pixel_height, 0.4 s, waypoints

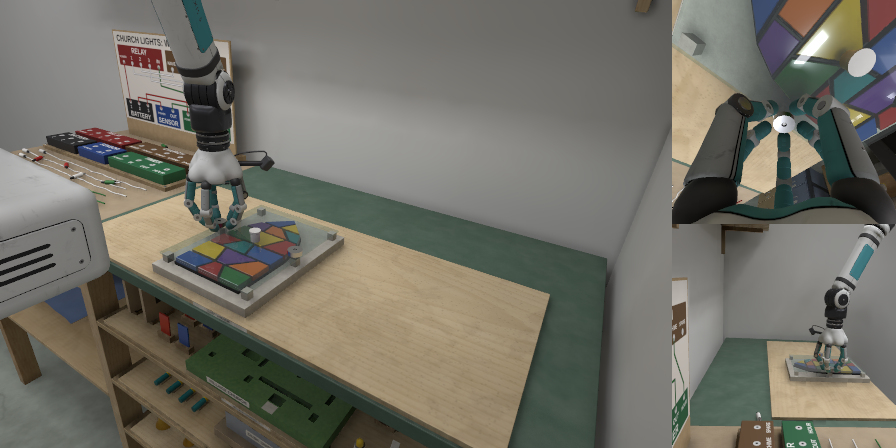R -217 373 758, 0 100 0, -70 0 -72, 34, tips 0 -25 147, 24 -8 147, 15 20 147, -15 20 146, -24 -8 147. Base. Camera 438, 2 44 90, 100 -5 0

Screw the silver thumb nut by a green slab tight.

R219218065500502500495t500504500i497502500m498497500r502498500l503501500 B500500500
